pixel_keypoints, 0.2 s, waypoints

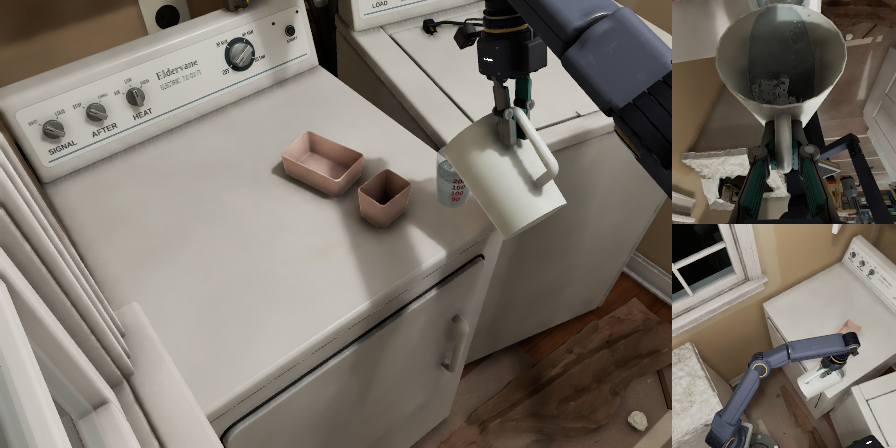R 246 -129 753, 21 84 50, 86 -40 31, 12. Camera 1618, -3 -66 -75

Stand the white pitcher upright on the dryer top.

R687244476674374498686366494
